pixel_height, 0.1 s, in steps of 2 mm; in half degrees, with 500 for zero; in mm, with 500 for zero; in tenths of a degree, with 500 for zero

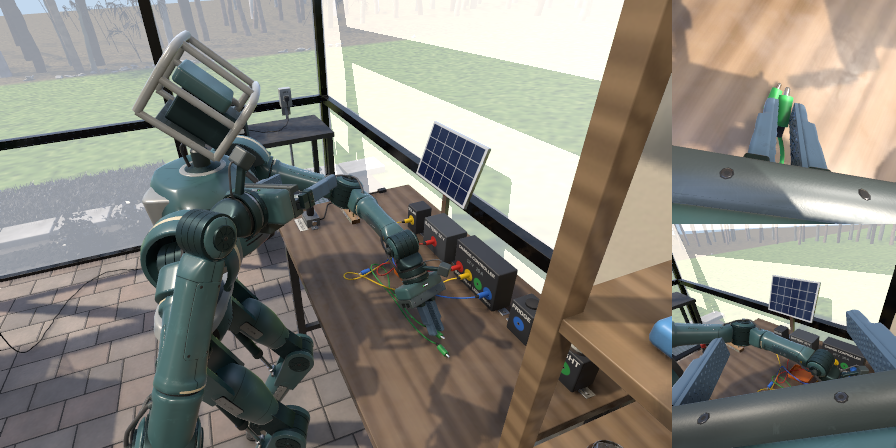R -76 292 615, 53 7 84, 84 -18 -51, 110. L 192 706 661, 32 81 -49, -80 -4 -60, 13. Base. Camera 1575, -3 52 85, 100 6 0

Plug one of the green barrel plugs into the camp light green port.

L436321440499481502487 B500500500
